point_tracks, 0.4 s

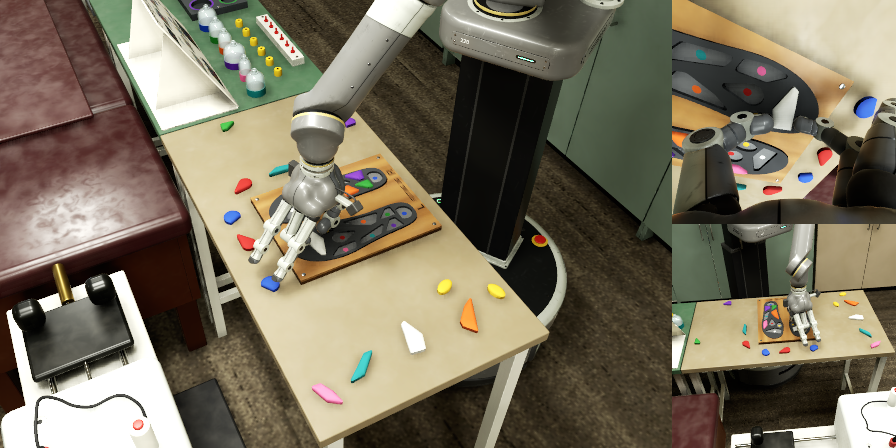R -43 25 1309, -5 70 71, -68 49 -54, 24, tips 0 -25 158, 30 123 159, 0 22 160, -30 124 157. Base. Camera 986, -1 -69 -72
0: (314.7, 190.1, 1.224)
1: (320.7, 230.2, 1.321)
2: (304.8, 241.6, 1.297)
3: (0.000, -0.025, 0.158)
4: (0.030, 0.123, 0.159)
5: (0.000, 0.022, 0.160)
6: (-0.030, 0.124, 0.157)
base: (0.000, 0.000, 0.000)

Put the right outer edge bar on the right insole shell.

0: (321.6, 193.7, 1.173)
1: (326.4, 237.3, 1.266)
2: (311.5, 244.9, 1.250)
3: (0.000, -0.022, 0.157)
4: (0.030, 0.124, 0.158)
5: (0.000, 0.015, 0.158)
6: (-0.030, 0.123, 0.158)
